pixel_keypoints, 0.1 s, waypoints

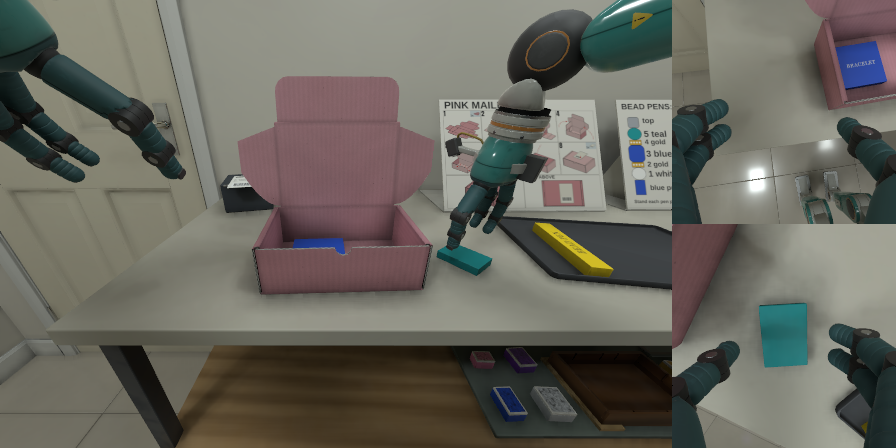R 217 11 388, -6 83 55, 80 -29 53, 74, tips 0 -46 146, 12 45 147, -12 45 147. L -210 -59 230, 9 54 83, 98 8 -16, 90, tips 0 54 146, 12 -53 146, -12 -53 147. Base. Head 0 25. Camera 1053, 0 -91 -42

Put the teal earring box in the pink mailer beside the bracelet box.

R652443564610558544640527545t500500500i500501500m500500500 L118160497336411498236405499t500499500i500500500m500500500 B500500500 E498500
